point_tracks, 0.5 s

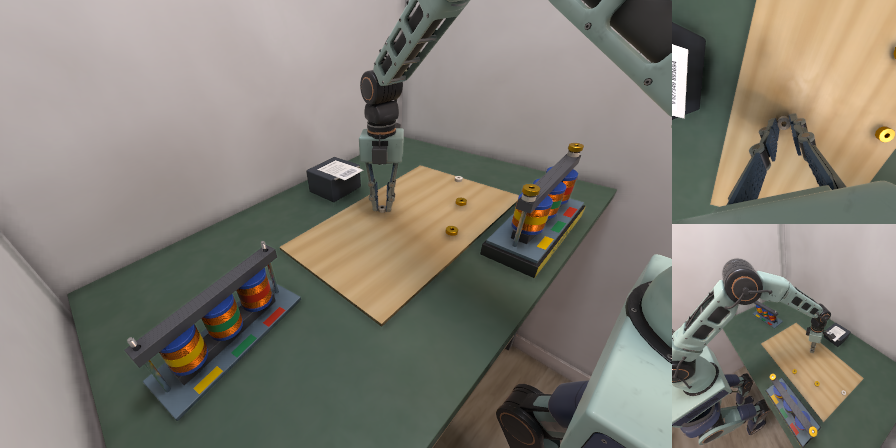R 118 -56 816, 9 81 58, 97 6 -23, 21. Base. Camera 1276, -9 -82 -57
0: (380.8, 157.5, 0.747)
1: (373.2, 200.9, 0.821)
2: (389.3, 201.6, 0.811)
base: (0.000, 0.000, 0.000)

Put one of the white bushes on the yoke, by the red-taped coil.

0: (369.1, 127.6, 0.679)
1: (363.3, 178.1, 0.752)
2: (378.5, 178.2, 0.744)
